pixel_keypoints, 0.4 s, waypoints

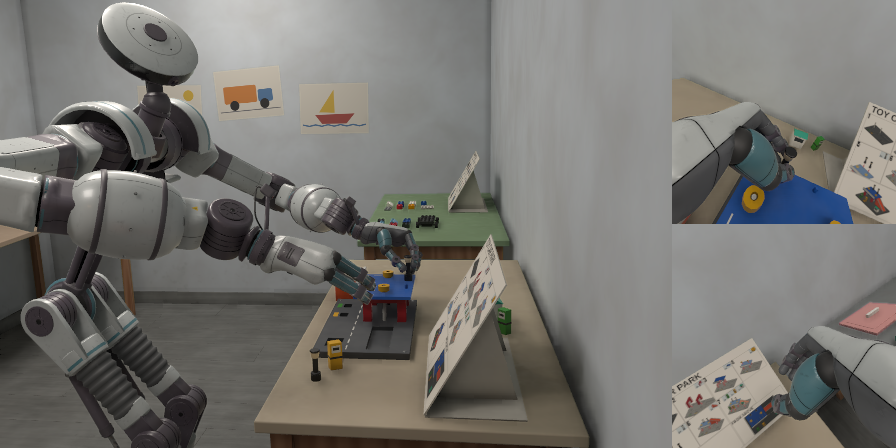R 34 109 1202, 68 46 57, 58 14 -80, 36, tips 22 30 153, 30 87 154, 6 87 154. L 193 109 1786, 31 73 -61, -94 14 -31, 9, tips 22 -40 153, 30 -69 155, 5 -70 154. Base. Camera 601, -4 -98 -20

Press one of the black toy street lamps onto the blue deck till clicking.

R447580563487616555500625560t501507498i500495499m500497499 L554510500562561499578557502t500509500i500489500m500489500 B500500500
